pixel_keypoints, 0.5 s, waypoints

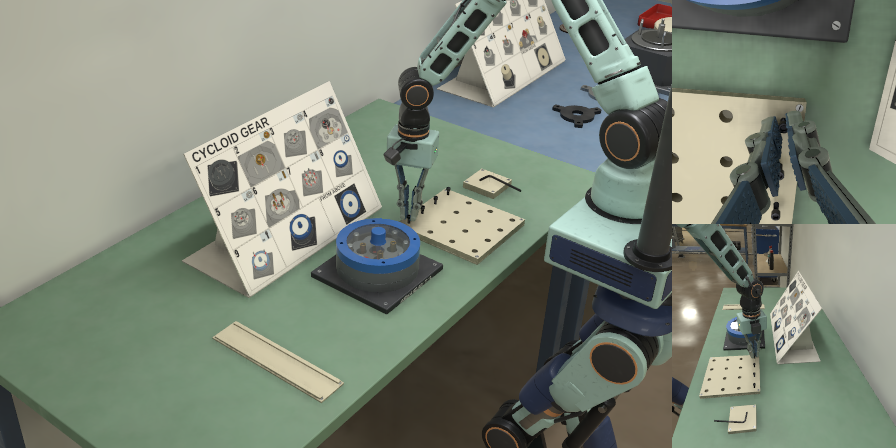R 156 -30 1929, 0 84 55, -94 -18 28, 8. Base. Camera 1064, 0 -84 -55

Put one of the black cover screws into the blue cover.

R573357475576434477567433475
